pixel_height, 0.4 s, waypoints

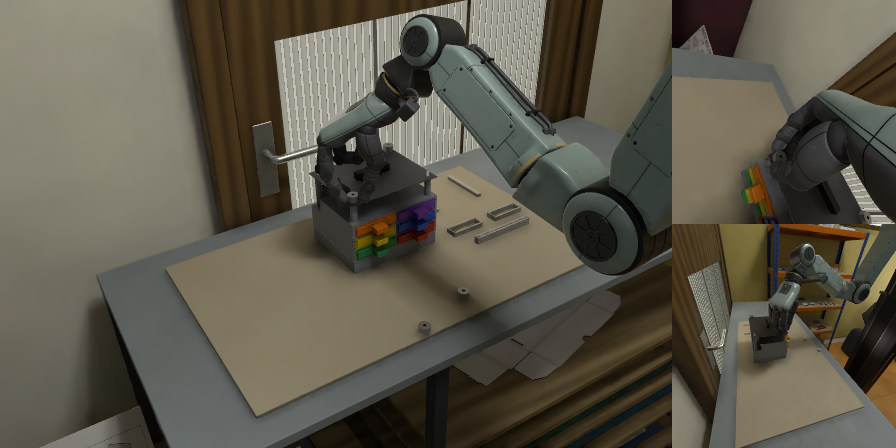R -2 495 882, 2 100 -1, -94 2 33, 14, tips 19 38 148, 31 69 150, 8 73 149, -13 48 80. Base. Camera 654, -3 53 85, 100 6 0

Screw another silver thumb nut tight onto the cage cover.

R352191158500501499486t504534487i497483493m499484493r500500494 B500500500
